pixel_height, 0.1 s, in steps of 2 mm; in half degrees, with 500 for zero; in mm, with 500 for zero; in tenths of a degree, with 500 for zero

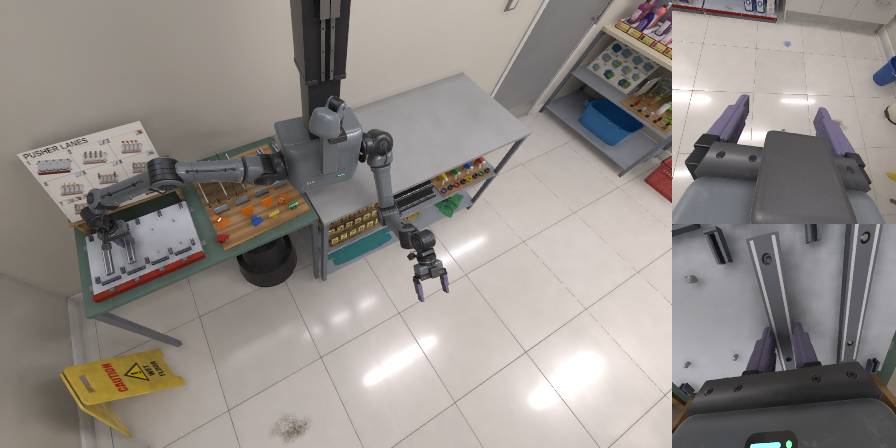R -837 1174 565, 0 100 0, -89 0 -47, 27. L 407 1078 330, 26 62 -74, -94 0 -34, 94. Base. Camera 2075, 4 87 50, 100 -4 0

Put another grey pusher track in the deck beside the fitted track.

R128242446500500500473 L432292499
